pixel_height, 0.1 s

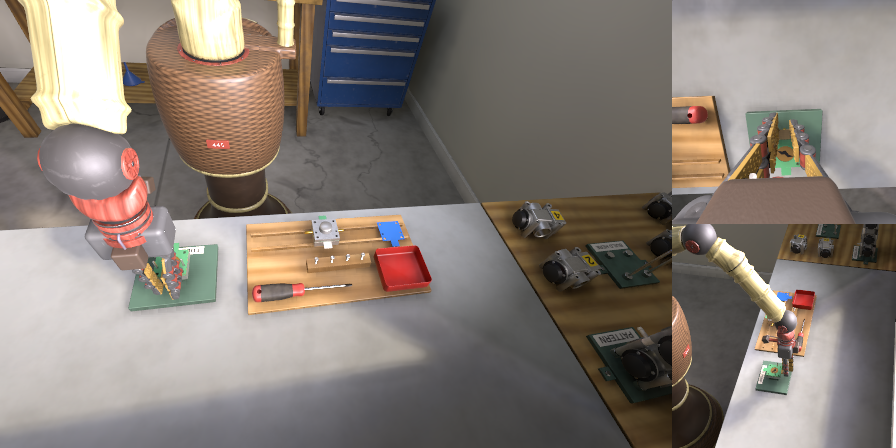R -234 531 262, 0 100 -1, -98 0 -19, 17. Camera 601, 10 77 63, 99 -13 0

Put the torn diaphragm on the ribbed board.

R162279085500500500495
